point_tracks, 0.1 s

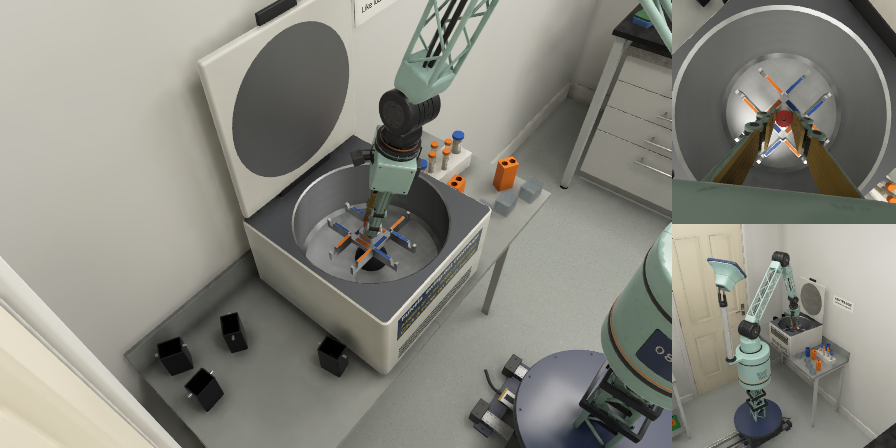R 85 -7 1213, -15 62 77, 6 -78 63, 32. Base. Camera 1167, -6 -64 -77
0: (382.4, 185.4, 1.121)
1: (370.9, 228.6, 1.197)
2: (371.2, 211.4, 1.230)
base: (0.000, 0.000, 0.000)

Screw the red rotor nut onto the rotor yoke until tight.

0: (382.1, 185.3, 1.122)
1: (370.8, 223.4, 1.208)
2: (370.9, 216.8, 1.221)
